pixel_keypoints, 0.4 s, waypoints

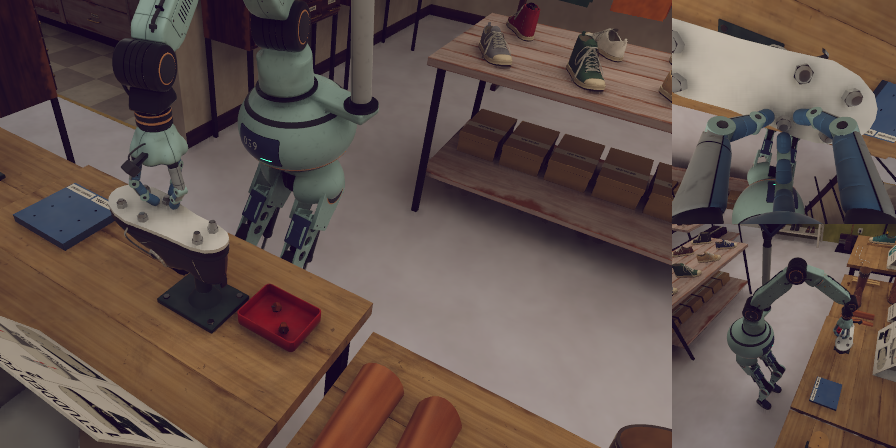R -312 -50 989, -6 78 62, -72 -46 51, 26, tips 0 -21 146, 18 10 146, -18 10 146. Base. Camera 1561, 6 -79 -61

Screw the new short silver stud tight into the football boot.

R323373501346457518317460484t500500500i500501501m499501501 B500500500
